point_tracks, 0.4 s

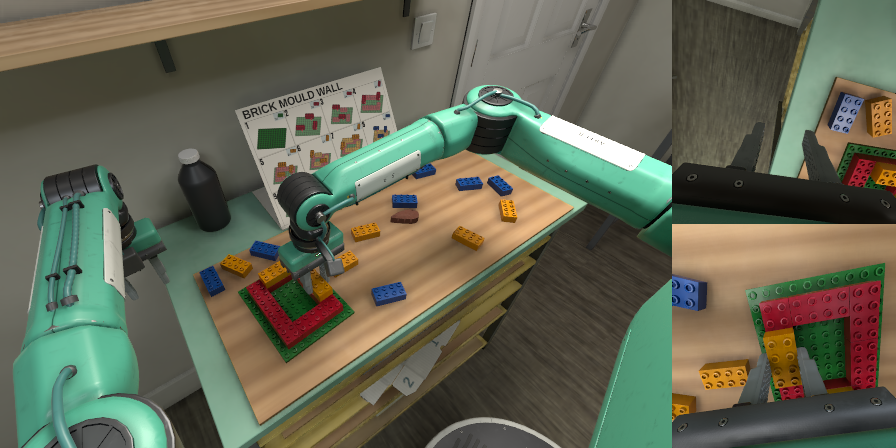R -39 114 662, 4 72 70, -79 45 -42, 30. L -341 109 607, 3 72 70, 79 -45 43, 44. Camera 600, -4 -72 -70
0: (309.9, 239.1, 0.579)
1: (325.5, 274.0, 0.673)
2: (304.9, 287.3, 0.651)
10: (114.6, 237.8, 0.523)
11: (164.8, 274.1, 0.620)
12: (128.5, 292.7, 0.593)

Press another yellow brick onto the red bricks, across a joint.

0: (311.1, 244.9, 0.590)
1: (324.6, 279.7, 0.682)
2: (308.3, 290.3, 0.665)
10: (114.8, 238.0, 0.524)
11: (164.9, 274.2, 0.621)
12: (128.6, 292.8, 0.594)
